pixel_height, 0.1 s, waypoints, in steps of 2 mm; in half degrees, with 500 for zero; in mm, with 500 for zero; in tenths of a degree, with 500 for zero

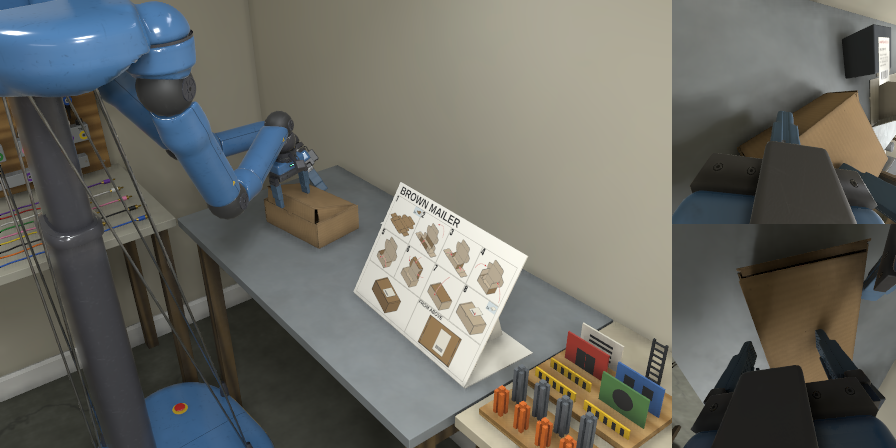R -178 894 1779, 7 100 6, 74 -9 67, 86. L -99 937 1904, 55 76 -35, 12 -48 -87, 0. Base. Camera 1803, -3 49 87, 100 6 0

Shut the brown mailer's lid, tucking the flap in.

R292199447492500509501 L321187432500500500501 B499500500
